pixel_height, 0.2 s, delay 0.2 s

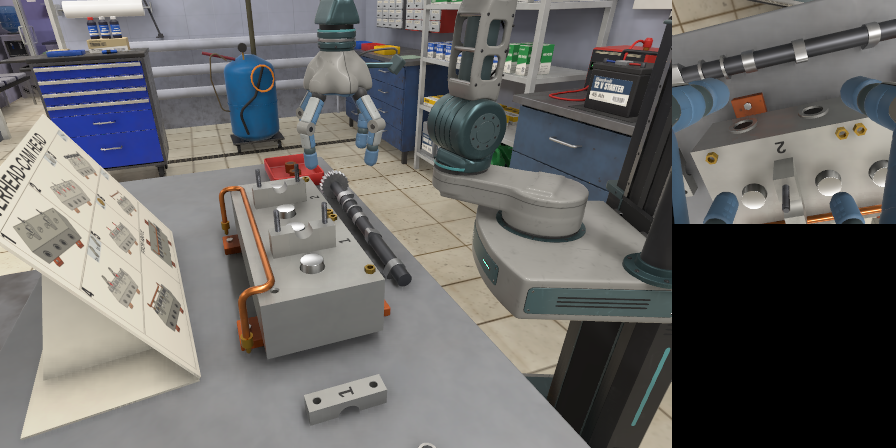R -1 222 700, -1 100 -1, -64 -1 -77, 115, tips 0 -65 158, 67 0 158, 0 68 158, -68 0 158. Base. Camera 413, -1 47 88, 100 3 0

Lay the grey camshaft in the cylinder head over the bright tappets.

R350163147501475499466t500519500i481500500m500482500r519500500 B500500500
